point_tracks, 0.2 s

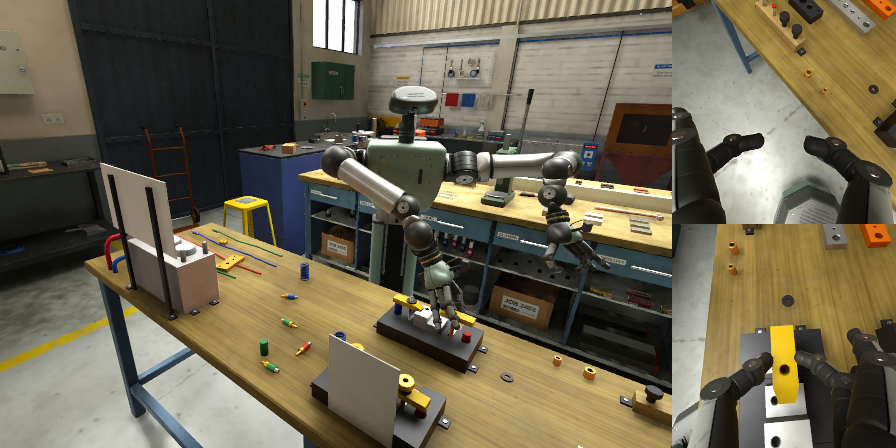R 325 237 922, 43 90 -9, -61 21 -76, 22, tips 0 -21 144, 23 77 145, 0 19 146, -23 86 142. L 674 140 994, 8 97 -23, -98 4 -17, 40, tips 0 30 129, 23 -101 131, 0 -28 130, -23 -103 129. Base. Camera 655, 2 -94 -35
0: (436.4, 271.0, 0.933)
1: (459.6, 308.9, 0.938)
2: (454.2, 315.3, 0.906)
3: (0.000, -0.021, 0.144)
4: (0.023, 0.077, 0.145)
5: (0.000, 0.019, 0.146)
6: (-0.023, 0.086, 0.142)
10: (559.9, 231.1, 1.021)
11: (560.4, 272.6, 0.989)
12: (578.5, 271.2, 0.999)
13: (0.000, 0.030, 0.129)
14: (0.023, -0.101, 0.131)
15: (0.000, -0.028, 0.130)
16: (-0.023, -0.103, 0.129)
base: (0.000, 0.000, 0.000)

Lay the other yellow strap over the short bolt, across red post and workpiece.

0: (435.8, 274.3, 0.937)
1: (458.0, 313.1, 0.936)
2: (454.6, 317.2, 0.916)
3: (0.000, -0.002, 0.136)
4: (0.023, 0.078, 0.145)
5: (0.000, -0.009, 0.133)
6: (-0.023, 0.089, 0.140)
10: (559.7, 231.0, 1.021)
11: (560.3, 272.4, 0.989)
12: (578.4, 271.0, 0.999)
14: (0.023, -0.103, 0.128)
15: (0.000, -0.027, 0.131)
